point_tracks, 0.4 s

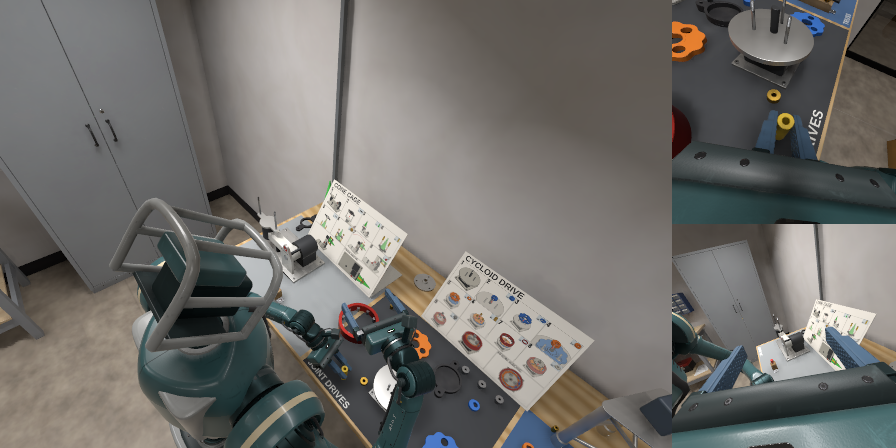R 78 191 822, -40 -58 71, 92 -22 33, 110. L 28 461 1046, 63 77 12, -55 55 -63, 19. Base. Camera 1088, 5 -74 -67
0: (391.9, 341.2, 0.736)
1: (342.6, 308.8, 0.800)
2: (389.4, 293.1, 0.843)
10: (319.7, 342.4, 1.032)
11: (340.7, 375.4, 1.034)
12: (347.3, 365.1, 1.058)
base: (0.000, 0.000, 0.000)

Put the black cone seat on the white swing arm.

0: (394.3, 342.3, 0.739)
1: (345.4, 310.0, 0.805)
2: (392.0, 295.6, 0.849)
10: (319.9, 340.1, 1.026)
11: (341.8, 372.0, 1.031)
12: (346.8, 364.4, 1.049)
